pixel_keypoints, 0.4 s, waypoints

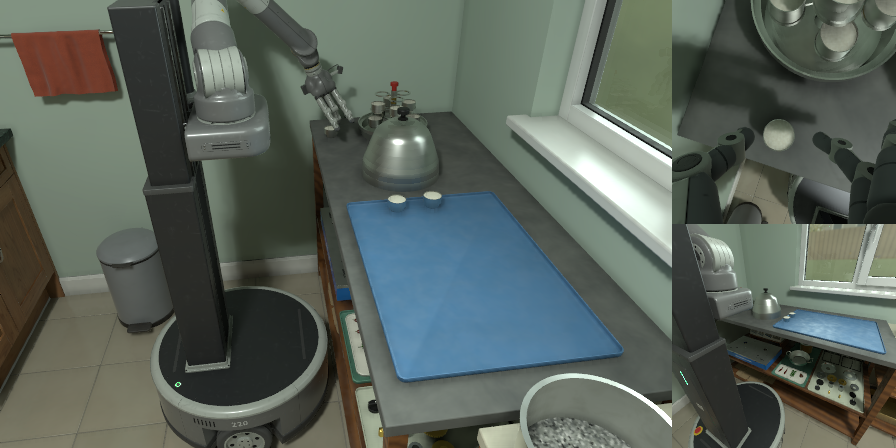R -16 -400 1819, 33 71 62, 40 50 -77, 73, tips 0 -49 176, 30 123 159, 0 47 178, -30 125 157. Base. Camera 1508, -2 -84 -54

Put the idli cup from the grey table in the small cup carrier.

R482301506489338504498350508t500505500i500503498m500495500r500500500 B500500500
